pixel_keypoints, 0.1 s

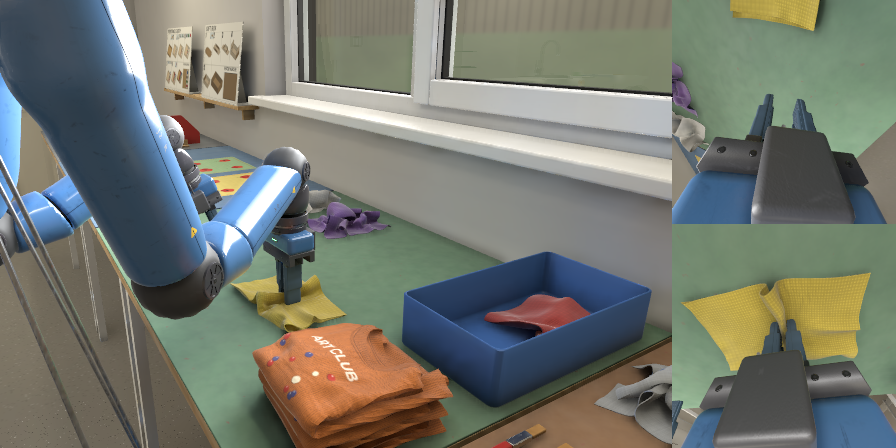R -82 124 939, 0 95 32, 56 26 -78, 11. L -243 32 1047, 29 83 48, -80 48 -37, 30. Base. Camera 1209, 0 -95 -32

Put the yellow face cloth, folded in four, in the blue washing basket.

R451506499450599497456606502 L350444500 B500500500
